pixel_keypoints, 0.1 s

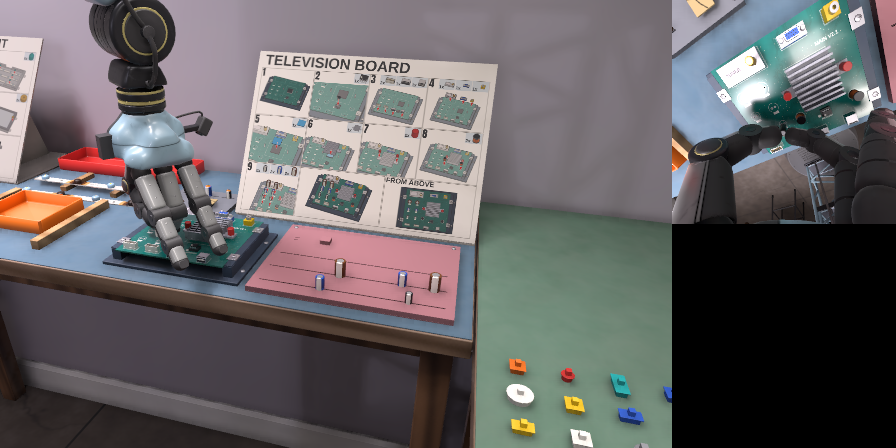R -263 4 754, -4 89 45, 70 35 -62, 3, tips 0 -15 158, 30 115 165, 0 11 160, -30 118 163. Camera 379, 2 -90 -43

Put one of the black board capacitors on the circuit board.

R314390503320502501327509505t500501499i500505495m500498499r500502498
